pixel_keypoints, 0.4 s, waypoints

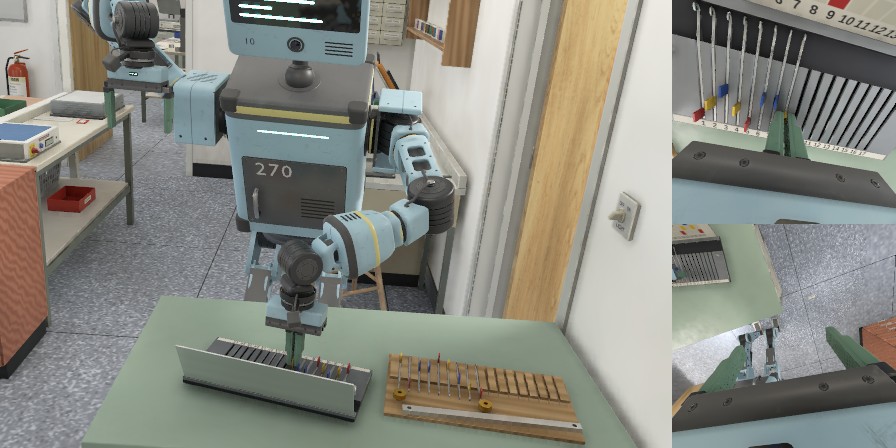R -410 -208 1334, -8 93 35, -99 -11 7, 110. L -83 266 1266, -8 94 34, -96 -16 21, 4. Base. Camera 1477, 8 -93 -35

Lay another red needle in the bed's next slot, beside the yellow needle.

R303263500 L462608496451686496465691495
